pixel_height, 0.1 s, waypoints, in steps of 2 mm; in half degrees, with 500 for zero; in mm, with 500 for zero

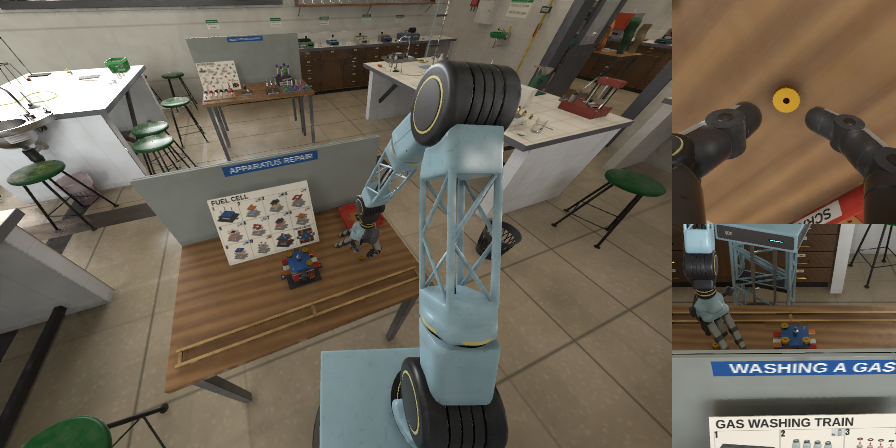R 119 804 594, 0 100 0, -90 0 44, 34, tips 0 -30 176, 30 119 162, 0 27 178, -30 124 157. Camera 1644, 0 73 69, 100 0 0

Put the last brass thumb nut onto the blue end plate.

R361253409500500500501t500500500i500505495m500501500r500500500
